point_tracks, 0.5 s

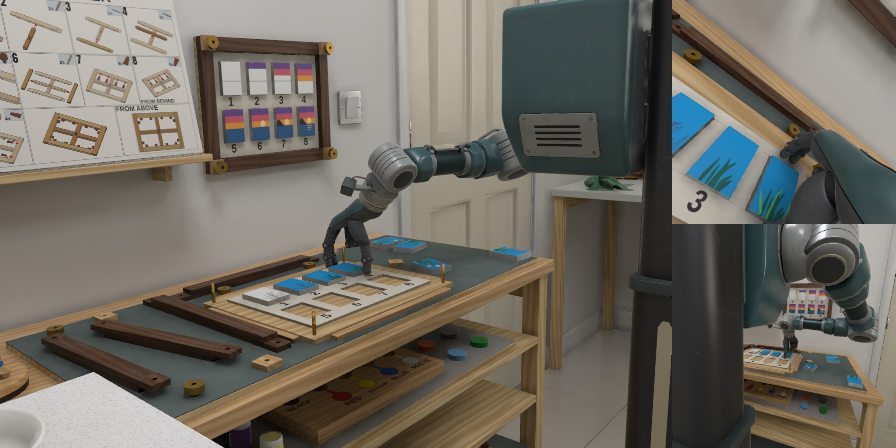R 25 80 1240, 3 98 17, -72 -10 69, 79, tips 15 0 124, 24 93 125, 7 95 125, -10 40 63, -21 40 57. Base. Camera 357, -4 -98 -19
0: (345.9, 203.3, 1.219)
1: (366.4, 266.5, 1.206)
2: (330.1, 259.6, 1.274)
3: (0.015, 0.000, 0.124)
4: (0.024, 0.093, 0.125)
5: (0.007, 0.095, 0.125)
6: (-0.010, 0.040, 0.063)
7: (-0.021, 0.040, 0.057)
base: (0.000, 0.000, 0.000)

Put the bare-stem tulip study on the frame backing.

0: (354.5, 177.4, 1.241)
1: (378.2, 238.1, 1.236)
2: (335.7, 235.0, 1.286)
5: (0.006, 0.093, 0.126)
6: (-0.010, 0.040, 0.065)
7: (-0.021, 0.039, 0.059)
